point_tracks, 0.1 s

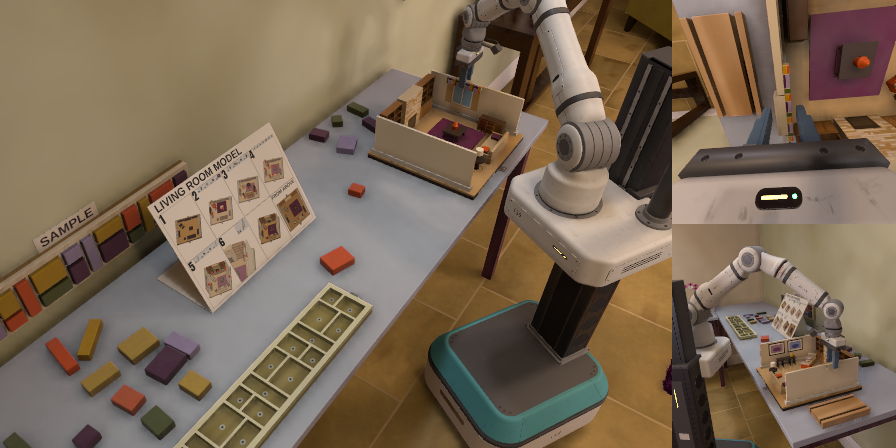R 430 -474 1955, -2 74 67, -57 55 -61, 33. Base. Camera 1102, 1 -73 -68
0: (470.1, 46.8, 1.874)
1: (467.4, 77.5, 1.971)
2: (460.5, 83.8, 1.939)
base: (0.000, 0.000, 0.000)

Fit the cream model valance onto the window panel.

0: (473.3, 37.4, 1.843)
1: (472.8, 66.8, 1.953)
2: (460.6, 77.8, 1.896)
